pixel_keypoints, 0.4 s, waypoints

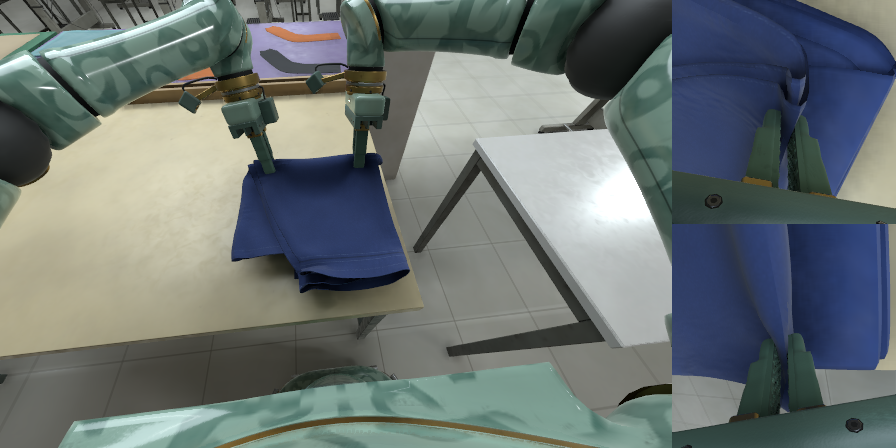R 46 -131 457, -2 80 60, -11 -60 79, 8. L -134 -118 450, 17 78 60, -5 -60 80, 8. Base. Head -6 57. Camera 419, 0 -54 -84

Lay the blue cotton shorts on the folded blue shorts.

R524307568520406552518401541 L413316568436408542435413553 B500500500
